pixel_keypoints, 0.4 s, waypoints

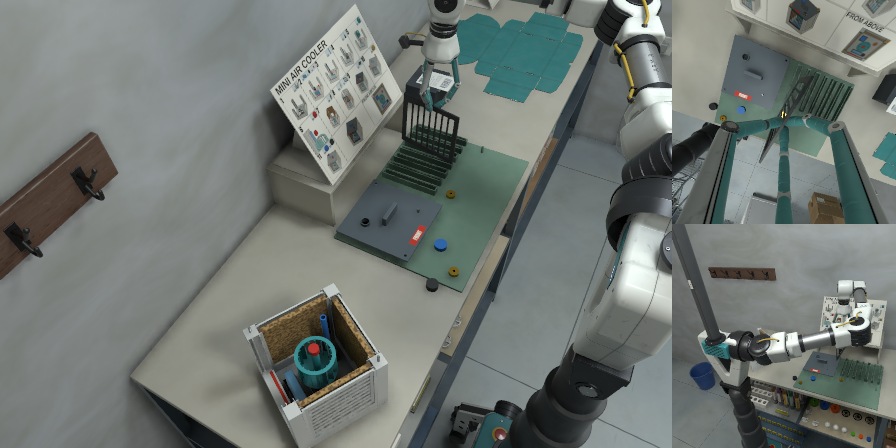R 237 -292 1353, 2 62 78, 64 -61 47, 4, tips 0 -8 200, 8 5 199, -7 5 200. Base. Camera 1217, -7 -63 -78

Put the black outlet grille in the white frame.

R570303399565372406569366403t500508497i499494499m502493498 B500500500
